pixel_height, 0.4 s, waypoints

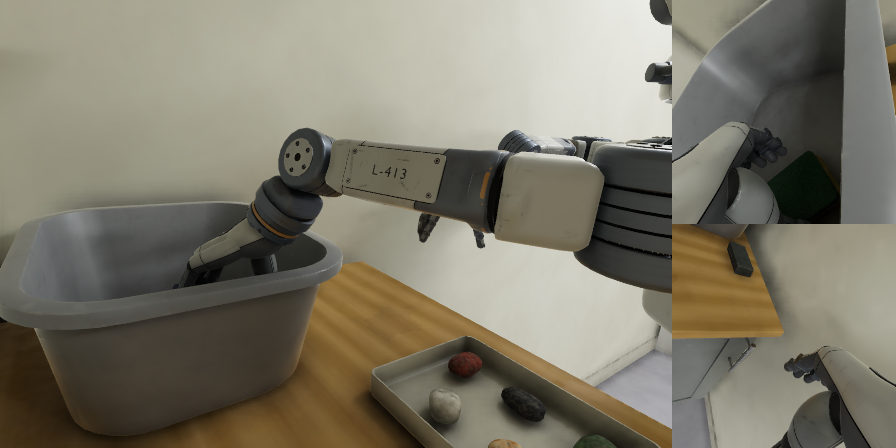R 258 223 785, 0 100 0, -98 0 22, 96, tips 15 -12 123, 21 106 124, 4 106 125, -13 107 122, -28 104 102. L -107 235 423, -1 100 -4, 93 -1 -37, 75, tips 15 -2 125, 21 -92 126, 4 -92 125, -12 -93 122, -27 -93 107. Camera 290, 1 25 97, 100 -6 0

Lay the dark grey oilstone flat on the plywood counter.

R451239067t500500500 L256219166493529510499t500501500i500500500m500500500r500500500l500502501
